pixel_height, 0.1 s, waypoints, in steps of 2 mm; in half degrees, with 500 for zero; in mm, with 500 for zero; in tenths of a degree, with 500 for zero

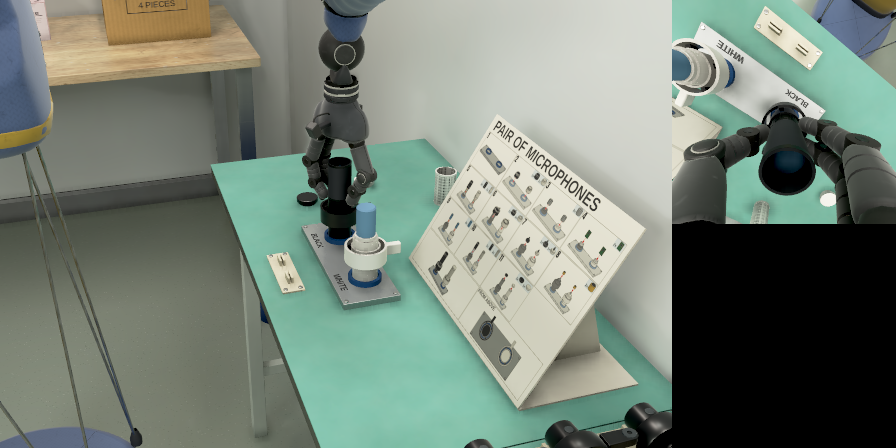R 6 665 1340, -1 100 0, -74 -1 68, 35, tips 0 -30 177, 15 28 178, -15 29 178. Base. Camera 1576, 0 48 88, 100 0 0

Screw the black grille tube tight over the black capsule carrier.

R339189456500568500496t500501500i500498500m500498500 B500500500
